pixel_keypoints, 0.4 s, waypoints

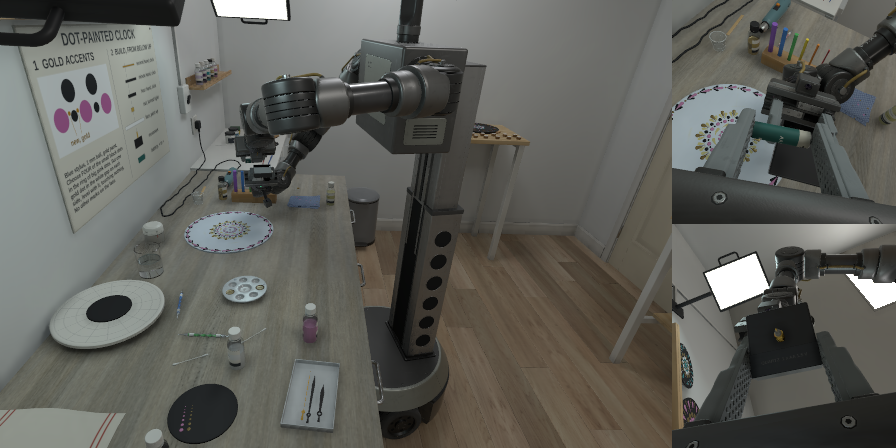R -239 -171 1276, 22 -14 -97, 97 -7 23, 55. L -257 -208 1222, -26 17 95, 95 -11 28, 49. Base. Camera 1436, 5 -89 -46

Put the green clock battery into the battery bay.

R424433500416421501436419499 L426370526434389522416390527 B500500501
